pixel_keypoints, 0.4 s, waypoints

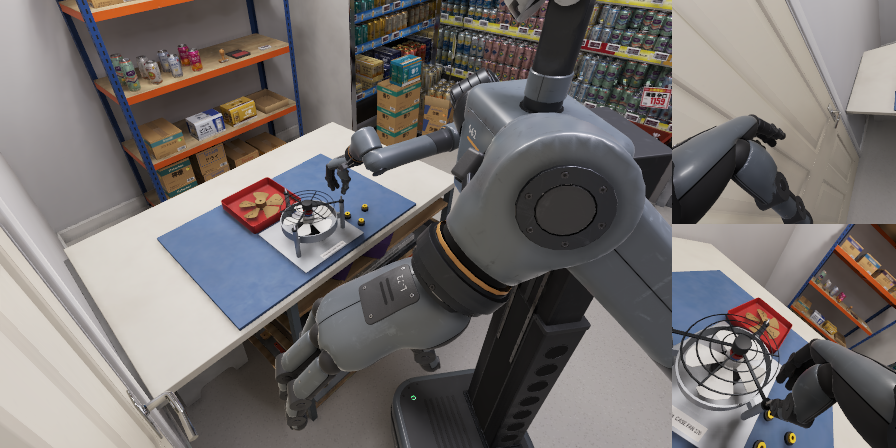R 9 -116 1304, 5 77 64, -70 -43 57, 22, tips 17 27 123, 25 66 125, 6 66 124, -13 40 66. L 24 128 357, 5 76 65, 99 -12 6, 96, tips 17 13 122, 29 -106 123, 6 -107 125, -18 -107 121. Base. Camera 946, -5 -76 -65

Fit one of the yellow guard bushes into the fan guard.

R523414541528463541519458535t500502500i500498500m500498500r500500501 L524580500 B500500500
